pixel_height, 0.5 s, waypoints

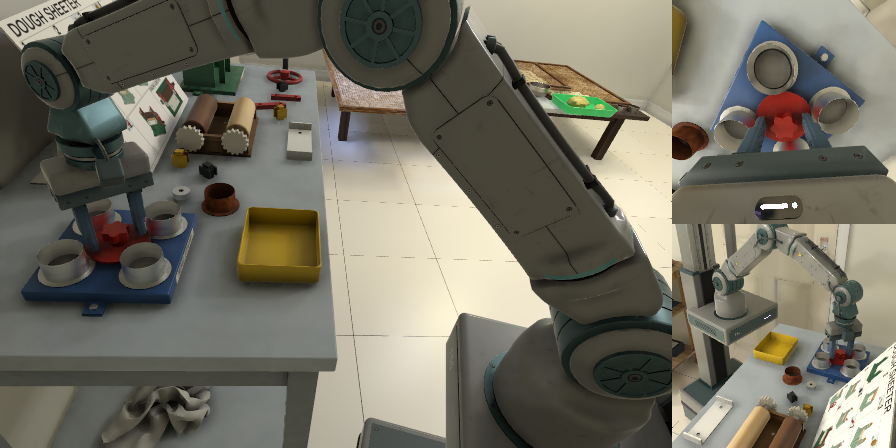R -268 391 440, 0 100 -1, -74 -1 -67, 52. Base. Camera 438, 7 61 79, 99 -11 0

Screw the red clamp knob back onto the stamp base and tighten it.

R116232046501361501500 B500500500
